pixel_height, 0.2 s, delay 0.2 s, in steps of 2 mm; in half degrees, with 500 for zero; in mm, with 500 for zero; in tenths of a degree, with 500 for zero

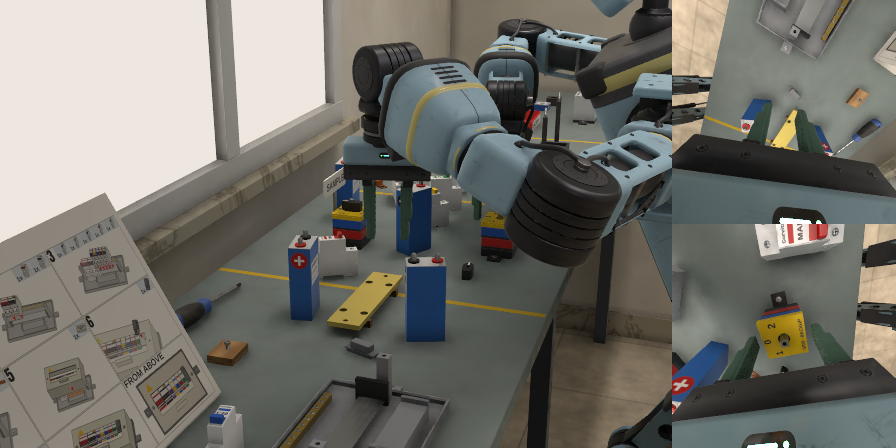R 284 538 1542, 0 100 0, 93 0 -37, 74. L 60 410 1128, -1 100 -1, -99 -1 13, 33. Base. Camera 1470, -1 34 94, 100 2 0

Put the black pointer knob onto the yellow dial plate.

R500207472501500500499 L387228530 B500500500
